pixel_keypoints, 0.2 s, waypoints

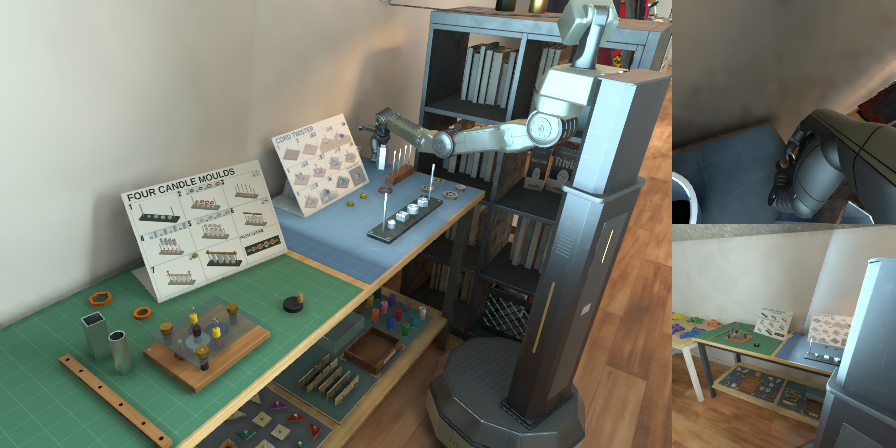R 170 -292 2267, -12 90 43, 8 -42 90, 16, tips 22 32 129, 23 81 131, 8 52 89, -13 48 79. Base. Camera 821, 3 -88 -47

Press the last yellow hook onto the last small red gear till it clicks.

R540368501536408501536403501t500500500i500500500m500500500r500500500 B500500500
